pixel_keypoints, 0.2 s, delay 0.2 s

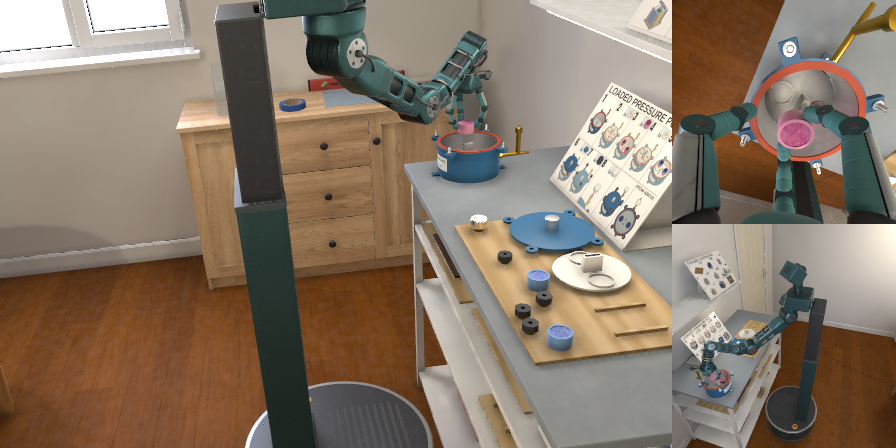R 374 -298 1975, 7 90 43, 8 43 -90, 57, tips 0 -45 152, 30 17 154, -27 16 153. Base. Camera 782, -8 -89 -45

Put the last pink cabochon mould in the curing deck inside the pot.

R625285513622340510628349517t500500500i496498499m504498499
